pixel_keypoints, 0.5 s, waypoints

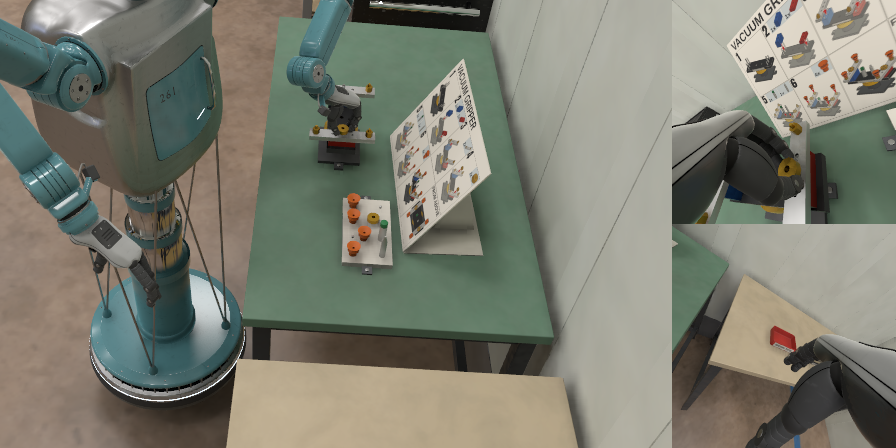R -357 98 1313, -8 69 72, 88 39 -27, 96, tips 15 -12 123, 21 106 124, 4 106 125. L 17 -236 1906, -7 67 74, -85 35 -40, 22, tips 16 -29 124, 21 -65 125, 4 -66 125. Base. Camera 2198, 8 -69 -72

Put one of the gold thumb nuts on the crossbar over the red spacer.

R282512500264564500318605500 L508297502500353507509360494t501485496i500512496m501506498 B500500500
